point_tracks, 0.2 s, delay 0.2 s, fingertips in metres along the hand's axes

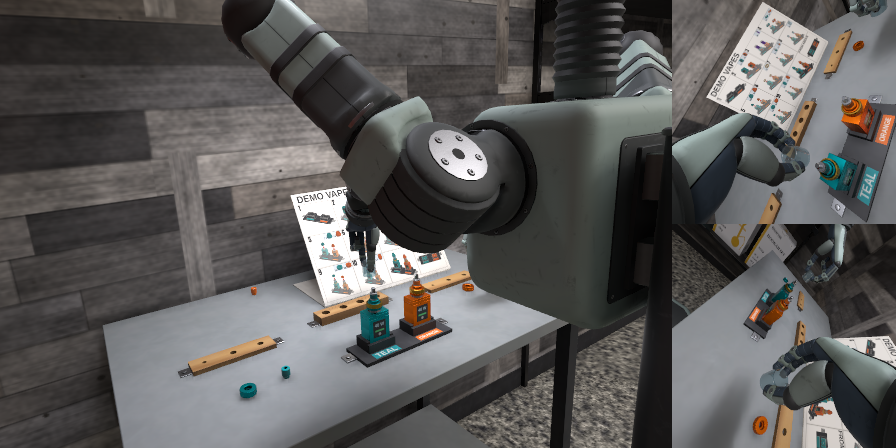R 339 63 989, 7 97 24, -97 12 -22, 20, tips 13 22 104, 20 54 105, 5 55 105, -8 35 47. L 63 75 829, 7 97 24, 12 23 -97, 20, tips 13 -22 105, 20 -54 105, 6 -54 106, -9 -35 48. Base. Camera 451, -7 -97 -24
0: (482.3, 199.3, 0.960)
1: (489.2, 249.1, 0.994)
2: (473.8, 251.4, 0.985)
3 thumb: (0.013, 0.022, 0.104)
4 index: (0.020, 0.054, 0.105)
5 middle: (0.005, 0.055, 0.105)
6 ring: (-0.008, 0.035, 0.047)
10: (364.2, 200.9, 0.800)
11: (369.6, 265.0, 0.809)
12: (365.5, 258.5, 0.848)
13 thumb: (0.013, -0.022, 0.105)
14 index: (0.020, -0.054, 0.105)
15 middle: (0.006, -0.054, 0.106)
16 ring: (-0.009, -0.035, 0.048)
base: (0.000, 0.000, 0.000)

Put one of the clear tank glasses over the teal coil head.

0: (481.6, 198.8, 0.957)
1: (485.5, 249.3, 0.989)
2: (475.9, 250.8, 0.983)
3 thumb: (0.014, 0.033, 0.102)
4 index: (0.019, 0.047, 0.103)
5 middle: (0.005, 0.051, 0.103)
10: (369.3, 209.6, 0.791)
11: (374.2, 273.0, 0.807)
12: (370.7, 268.8, 0.831)
13 thumb: (0.014, -0.033, 0.102)
14 index: (0.019, -0.047, 0.103)
15 middle: (0.005, -0.048, 0.103)
16 ring: (-0.009, -0.035, 0.047)
